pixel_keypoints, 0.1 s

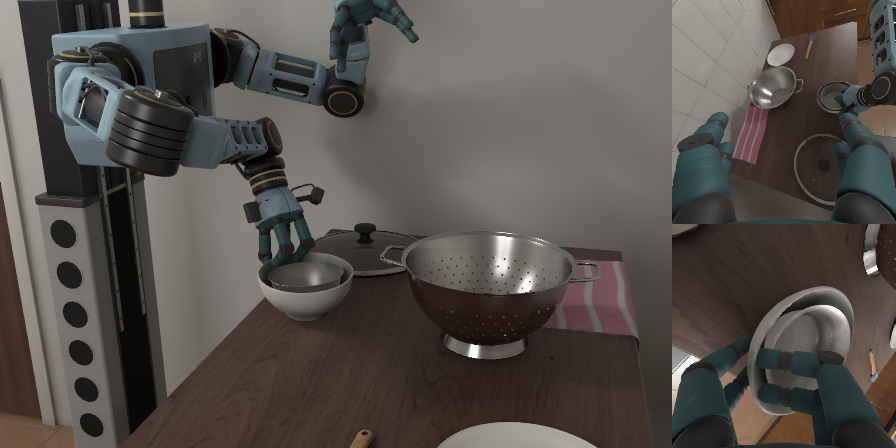R -65 75 1164, 29 95 -12, 46 -25 -85, 7, tips 19 -40 131, 19 -16 104, -19 -16 103, -19 -40 132. L 63 -306 1236, 21 84 -50, -92 34 19, 112, tips 19 66 131, 19 -66 131, -19 -66 131, -19 66 131. Camera 496, -2 -95 -31

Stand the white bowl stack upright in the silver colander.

R436435492455542489460538495t501503499i500492486m500496496r500514499 L520159500501253500572208500
